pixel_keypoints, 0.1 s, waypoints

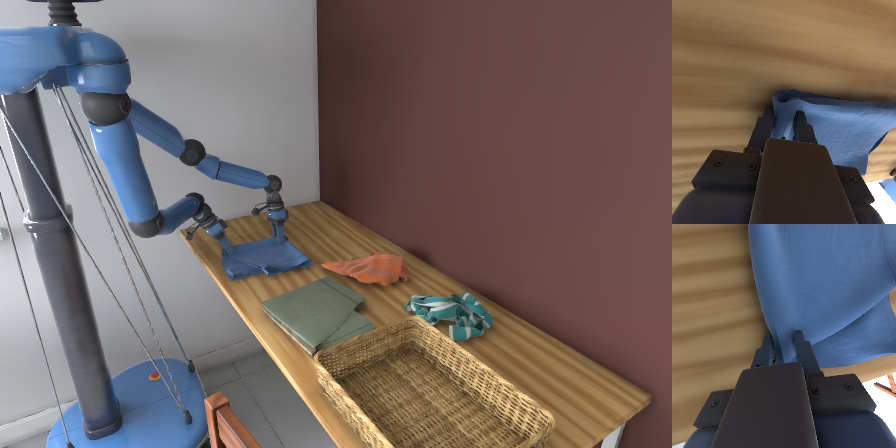R -405 97 1756, 49 78 39, 46 15 -88, 31. L -226 62 1844, 10 97 22, 46 15 -88, 32. Base. Camera 805, 0 -92 -39

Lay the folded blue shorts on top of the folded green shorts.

R375500499393535496395538502 L439478500445523502442521496 B500499500
